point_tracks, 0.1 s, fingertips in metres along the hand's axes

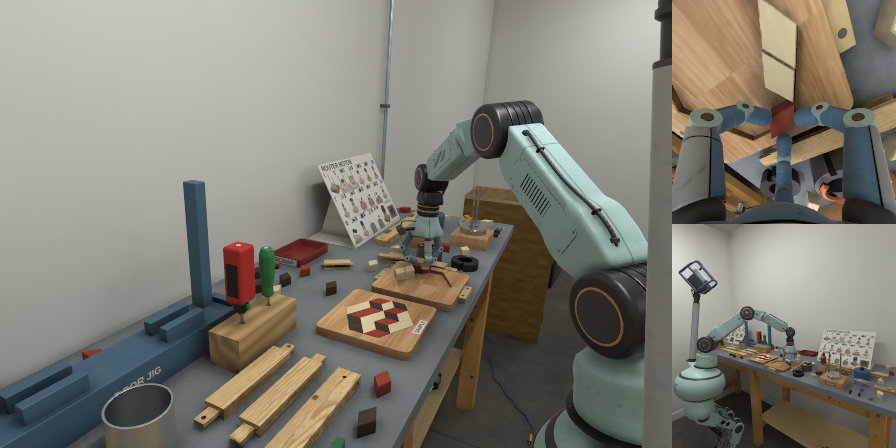R 242 118 1211, -5 96 26, -1 -26 96, 27, tips 0 -23 133, 18 10 133, -18 10 133. Base. Camera 487, 2 -96 -29
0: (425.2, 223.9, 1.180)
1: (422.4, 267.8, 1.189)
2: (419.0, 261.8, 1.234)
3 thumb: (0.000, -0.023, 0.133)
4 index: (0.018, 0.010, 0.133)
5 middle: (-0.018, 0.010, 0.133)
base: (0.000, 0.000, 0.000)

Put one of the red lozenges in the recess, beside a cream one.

0: (425.2, 224.2, 1.180)
1: (421.8, 267.1, 1.196)
2: (419.5, 263.0, 1.227)
3 thumb: (0.000, -0.021, 0.132)
4 index: (0.017, 0.008, 0.132)
5 middle: (-0.017, 0.008, 0.132)
